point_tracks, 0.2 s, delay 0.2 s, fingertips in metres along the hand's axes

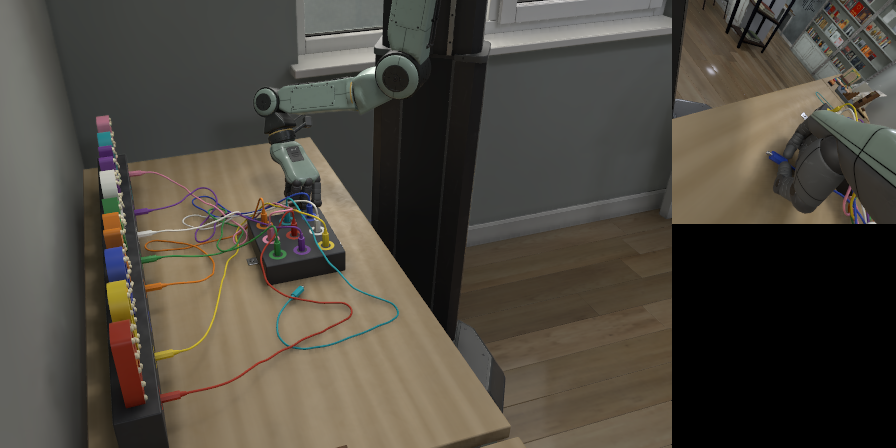R -85 -36 1622, -9 88 48, 57 44 -70, 0, tips 23 48 128, 24 75 130, 8 52 84, -14 48 75. Base. Camera 840, -1 -85 -53
0: (302.9, 162.5, 1.564)
1: (297.6, 206.4, 1.629)
2: (302.0, 209.8, 1.615)
3 thumb: (0.023, 0.048, 0.128)
4 index: (0.024, 0.075, 0.130)
5 middle: (0.008, 0.052, 0.084)
6 ring: (-0.014, 0.048, 0.075)
base: (0.000, 0.000, 0.000)

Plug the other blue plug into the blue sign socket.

0: (302.6, 157.5, 1.558)
1: (297.3, 201.7, 1.622)
2: (301.7, 205.2, 1.608)
3 thumb: (0.024, 0.059, 0.122)
4 index: (0.026, 0.063, 0.124)
5 middle: (0.008, 0.052, 0.078)
6 ring: (-0.014, 0.050, 0.070)
